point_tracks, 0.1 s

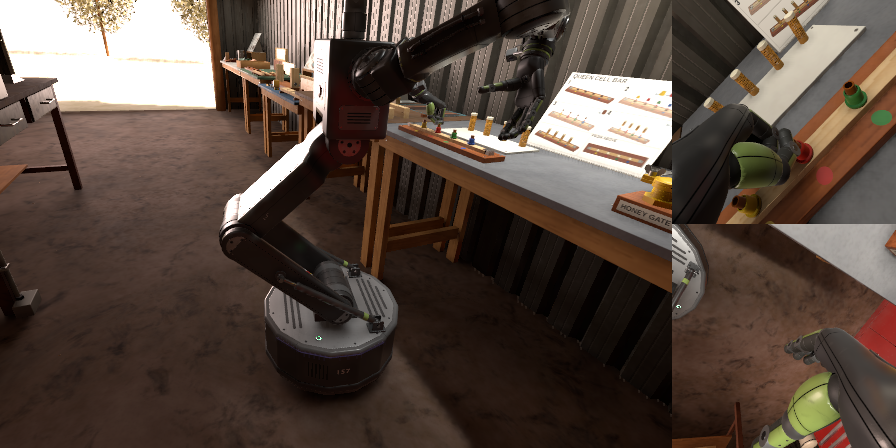R 360 -253 803, -84 53 -10, 51 84 20, 96, tips 15 -12 123, 21 106 124, 4 106 125, -13 107 122, -28 104 102. L 382 -375 1366, 8 89 46, -99 13 -7, 0, tips 34 -68 99, 21 -42 63, 5 -40 64, -10 -37 59, -22 -37 55. Base. Camera 1132, 5 -89 -45
0: (534.3, 85.9, 0.814)
1: (482.2, 88.8, 0.791)
2: (503.5, 134.6, 0.814)
3: (0.015, -0.012, 0.123)
4: (0.021, 0.106, 0.124)
5: (0.004, 0.106, 0.125)
6: (-0.013, 0.107, 0.122)
7: (-0.028, 0.104, 0.102)
10: (434.9, 93.8, 1.312)
11: (431.0, 126.7, 1.366)
12: (436.0, 126.1, 1.367)
13: (0.034, -0.068, 0.099)
14: (0.021, -0.042, 0.063)
15: (0.005, -0.040, 0.064)
16: (-0.010, -0.037, 0.059)
17: (-0.022, -0.037, 0.055)
base: (0.000, 0.000, 0.000)

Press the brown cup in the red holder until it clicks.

0: (534.8, 86.2, 0.815)
1: (482.7, 88.9, 0.791)
2: (503.8, 134.8, 0.815)
10: (435.1, 96.5, 1.315)
11: (430.5, 129.1, 1.370)
12: (435.5, 128.6, 1.372)
13: (0.035, -0.065, 0.103)
17: (-0.021, -0.037, 0.055)
base: (0.000, 0.000, -0.001)
